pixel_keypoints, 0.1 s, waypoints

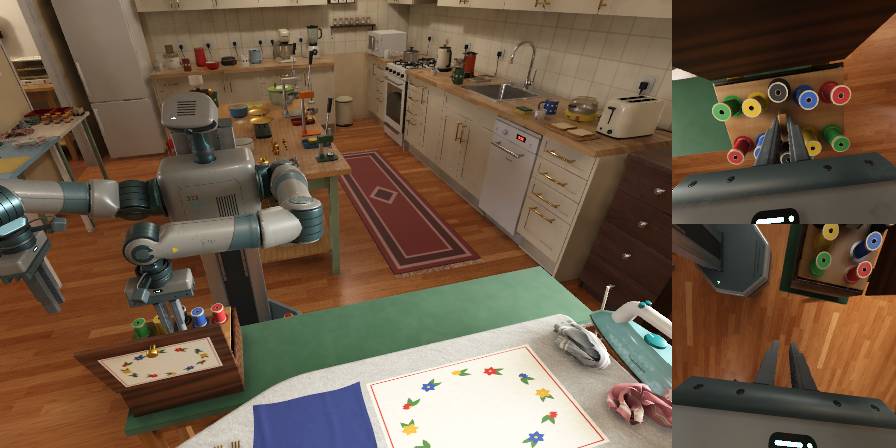R -658 186 854, 4 84 54, 29 50 -81, 20. L -379 258 875, 3 84 53, -97 16 -19, 13. Base. Camera 1633, -3 -84 -54

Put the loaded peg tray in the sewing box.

R195557500223608500217625500 L329604503338661504347658501 B500500499
